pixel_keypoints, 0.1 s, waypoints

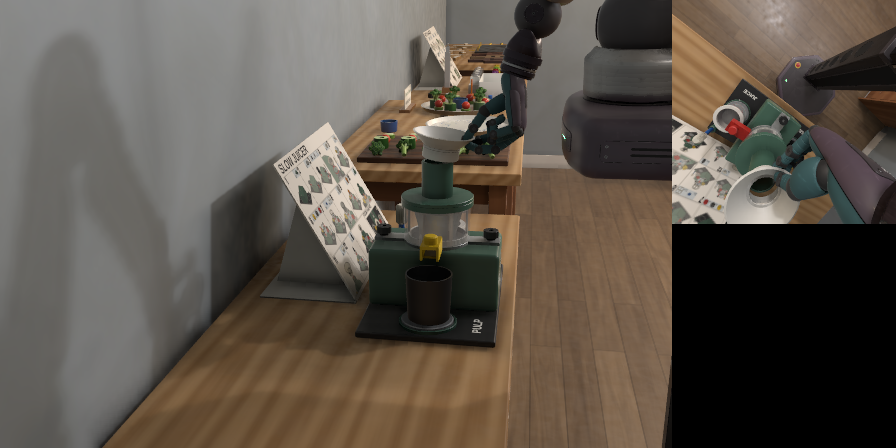R 238 -146 1408, -79 52 33, 57 82 5, 0, tips 15 39 124, 24 50 126, 6 52 125, -10 43 56, -22 42 51. Base. Camera 603, -3 -95 -30

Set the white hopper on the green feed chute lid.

R689320501628372502635386502t502517494i497492497m499494497r500499500l500500500 B500500500
